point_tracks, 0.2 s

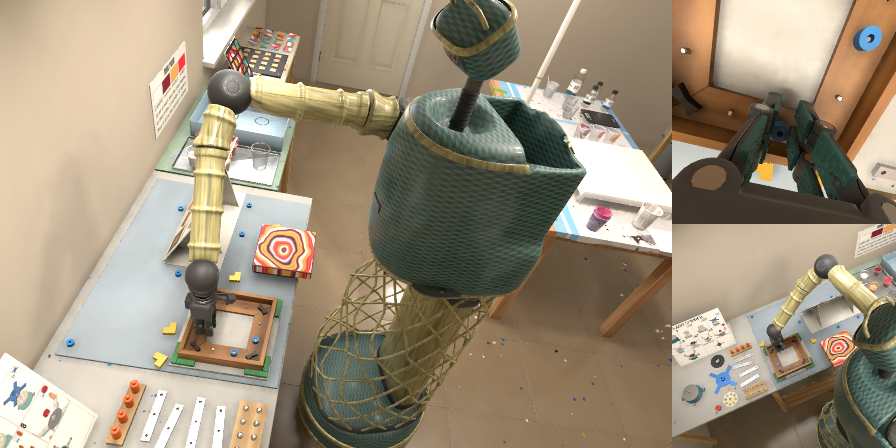R -380 298 1362, -15 72 68, -8 68 -73, 19. Base. Camera 2067, 16 -71 -68
0: (203.1, 300.4, 1.281)
1: (206.5, 319.8, 1.376)
2: (202.8, 330.9, 1.348)
base: (0.000, 0.000, 0.000)

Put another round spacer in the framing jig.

0: (202.5, 301.4, 1.284)
1: (205.1, 323.5, 1.373)
2: (203.2, 329.3, 1.358)
